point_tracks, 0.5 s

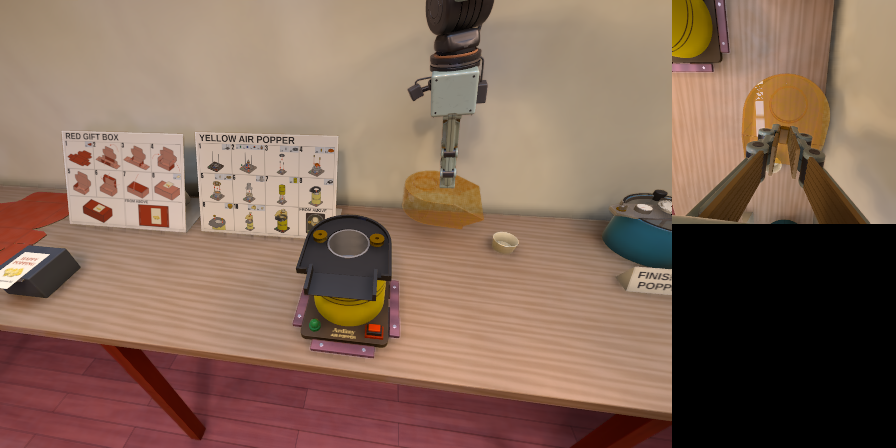R 265 -113 719, 16 79 59, 27 -62 74, 15. Base. Camera 545, -3 -78 -62
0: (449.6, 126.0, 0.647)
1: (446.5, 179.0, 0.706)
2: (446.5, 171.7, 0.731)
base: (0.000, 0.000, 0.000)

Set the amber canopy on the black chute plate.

0: (425.2, 100.7, 0.546)
1: (421.0, 164.9, 0.605)
2: (426.3, 161.4, 0.616)
